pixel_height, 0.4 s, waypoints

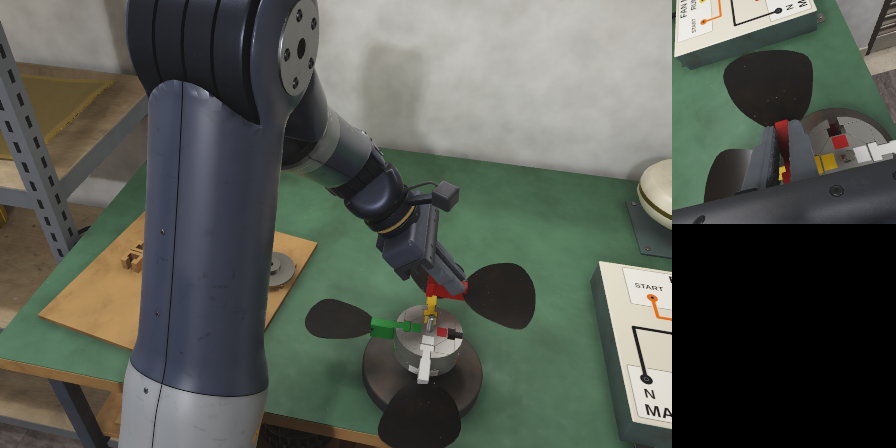R 170 542 526, 66 74 -14, -20 -1 -98, 12. Base. Camera 692, 1 65 76, 100 -2 0

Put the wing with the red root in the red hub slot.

R462293149500501500488 B500500500
